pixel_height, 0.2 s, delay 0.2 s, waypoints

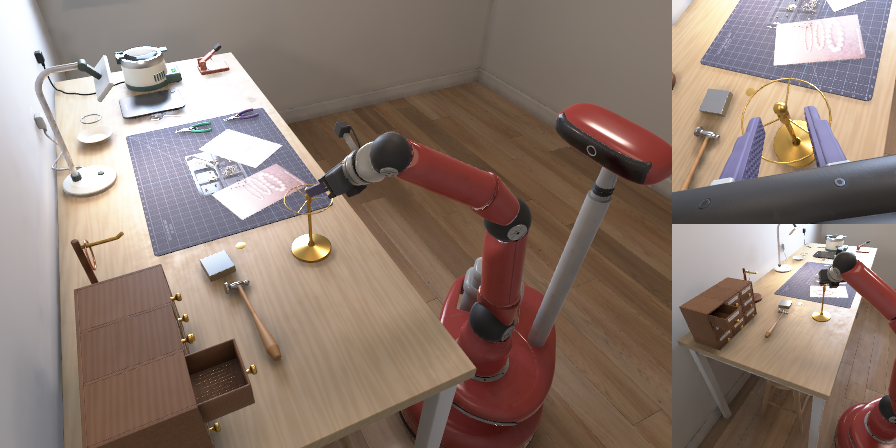R -42 617 844, -62 64 45, 59 0 81, 40. Camera 822, -1 65 76, 100 1 0

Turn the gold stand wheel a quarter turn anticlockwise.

R309188188500500500494
